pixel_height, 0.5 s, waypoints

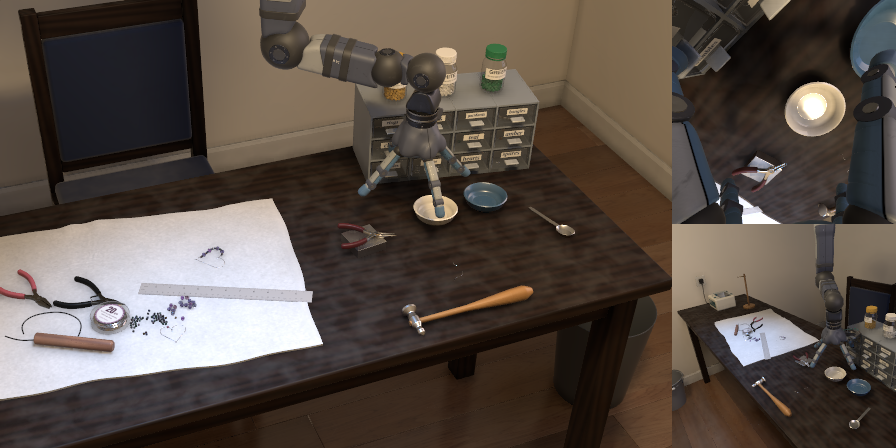R 178 1131 1658, -2 100 1, 35 2 -94, 150, tips 0 -113 127, 110 0 133, 0 114 129, -110 0 133. Base. Camera 1202, 1 60 80, 100 -2 0

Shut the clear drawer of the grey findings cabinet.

R420185099498508498500t500500500i505500495m500500500r496500496 B500500500
